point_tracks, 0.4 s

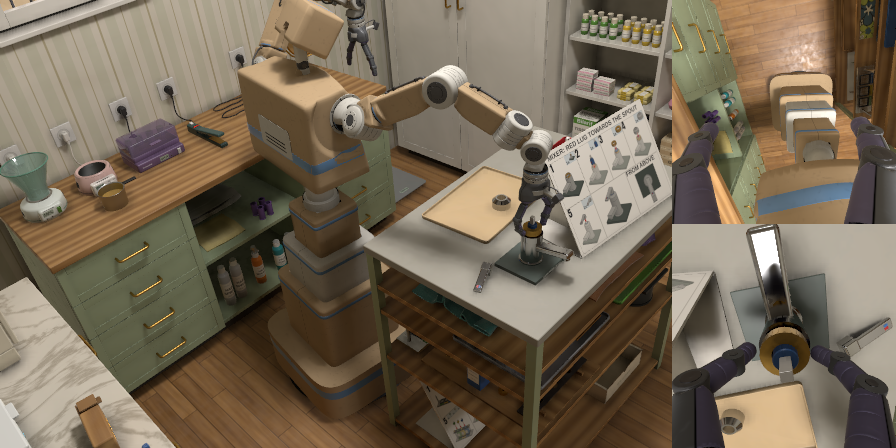R 515 5 1696, 13 81 58, -86 38 -34, 53, tips 0 -36 146, 0 34 146. L 89 -549 2262, 14 80 58, 56 42 -71, 126, tips 0 75 146, 0 -74 147. Base. Camera 2035, -14 -80 -58
0: (533.8, 186.6, 1.627)
1: (542.4, 219.8, 1.708)
2: (521.1, 230.5, 1.684)
3: (0.000, -0.036, 0.146)
4: (0.000, 0.034, 0.146)
10: (356.6, 32.2, 2.192)
11: (373.3, 70.9, 2.210)
12: (348.4, 60.6, 2.314)
13: (0.000, 0.075, 0.146)
14: (0.000, -0.074, 0.147)
base: (0.000, 0.000, 0.000)

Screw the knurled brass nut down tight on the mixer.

0: (533.4, 186.7, 1.627)
1: (529.7, 216.8, 1.725)
2: (533.6, 233.6, 1.667)
